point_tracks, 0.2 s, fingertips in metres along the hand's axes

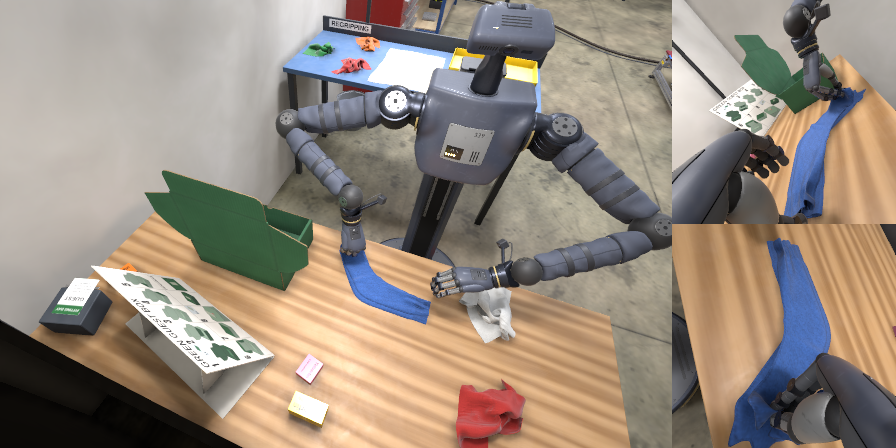R 60 77 1141, -13 32 94, 26 92 -28, 0, tips 15 39 125, 22 51 126, 4 51 125, -13 47 122, -28 49 109. L 322 189 989, -44 56 70, 89 32 31, 56, tips 15 -12 124, 21 -83 125, 4 -83 125, -13 -83 122, -28 -84 109. Base. Camera 962, 2 -65 -76
0: (359.5, 235.2, 1.029)
1: (351.6, 242.6, 1.144)
2: (353.2, 248.1, 1.139)
3 thumb: (0.015, 0.039, 0.125)
4 index: (0.022, 0.051, 0.126)
5 middle: (0.004, 0.051, 0.125)
6 ring: (-0.013, 0.047, 0.122)
7 little: (-0.028, 0.049, 0.109)
10: (473.0, 268.0, 0.905)
11: (453.4, 290.1, 1.001)
12: (433.1, 283.4, 0.977)
13 thumb: (0.015, -0.012, 0.124)
14 index: (0.021, -0.083, 0.125)
15 middle: (0.004, -0.083, 0.125)
16 ring: (-0.013, -0.083, 0.122)
17 little: (-0.028, -0.084, 0.109)
base: (0.000, 0.000, 0.000)

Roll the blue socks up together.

0: (360.1, 237.6, 1.026)
1: (351.7, 243.2, 1.142)
2: (353.3, 248.8, 1.137)
3 thumb: (0.020, 0.079, 0.104)
4 index: (0.019, 0.029, 0.115)
5 middle: (0.005, 0.041, 0.120)
6 ring: (-0.013, 0.048, 0.122)
7 little: (-0.028, 0.050, 0.109)
10: (473.0, 267.9, 0.905)
11: (453.4, 290.0, 1.001)
12: (433.0, 283.3, 0.977)
14 index: (0.021, -0.084, 0.125)
17 little: (-0.028, -0.085, 0.109)
